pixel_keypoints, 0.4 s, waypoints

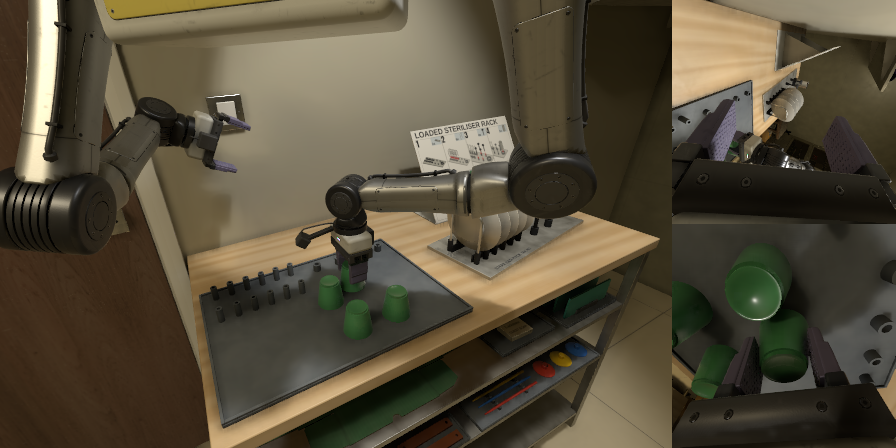R 35 101 710, 6 89 45, -41 -39 83, 48. L -234 -181 763, 78 15 61, 39 -88 -29, 94. Base. Camera 474, -6 -89 -45

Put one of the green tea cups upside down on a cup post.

R525432459534521467519505456 L347360500 B500500500
